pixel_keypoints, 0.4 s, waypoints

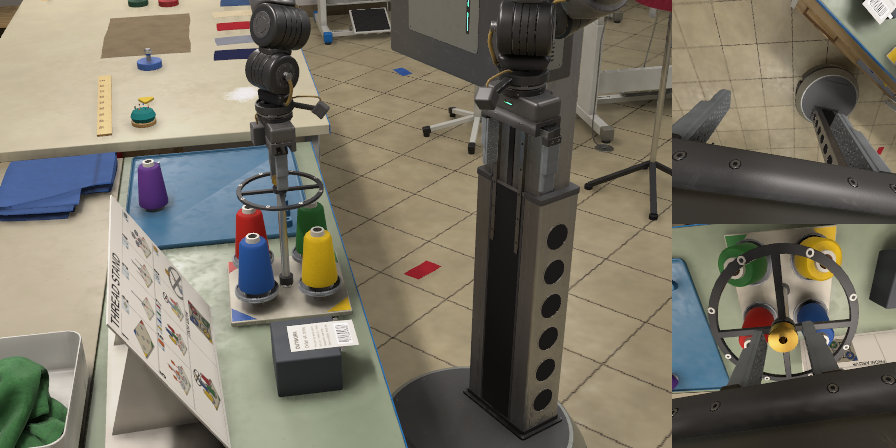R -106 -85 1740, 3 88 47, 29 44 -85, 40. L 263 -80 1354, 3 88 47, -53 -38 76, 110. Base. Camera 984, -3 -88 -47

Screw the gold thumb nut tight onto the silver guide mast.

R439341500441427490444434510 L684299500 B500500500
